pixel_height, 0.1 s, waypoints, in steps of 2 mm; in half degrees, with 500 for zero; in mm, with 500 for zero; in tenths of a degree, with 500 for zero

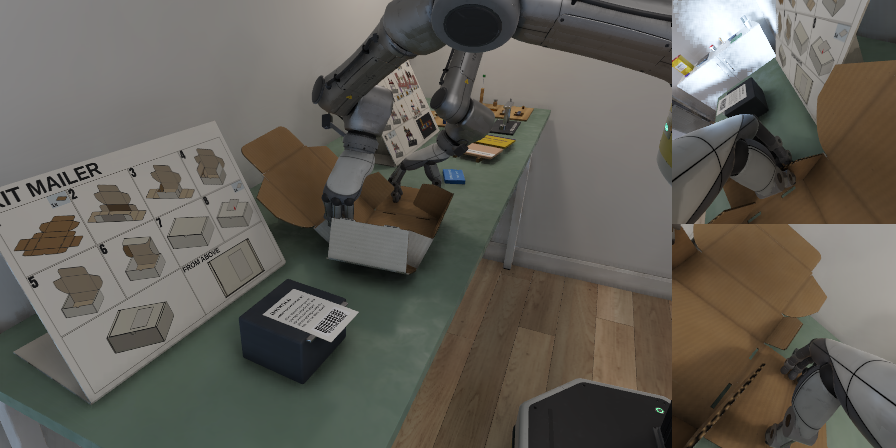R 192 484 1105, -1 100 1, -93 -1 38, 76, tips 11 5 134, 25 96 135, 6 97 135, -11 97 132. L 8 430 856, 4 98 20, 41 -20 89, 0, tips 17 -40 134, 25 -56 135, 7 -56 135, -11 -54 132. Base. Camera 1282, 0 45 89, 100 0 0

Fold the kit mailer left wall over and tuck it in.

R414202394499502500486t501509500i500500500m500499501r500500500 L357232420514492533501t501487495i498505498m500502499r500504498 B500499500
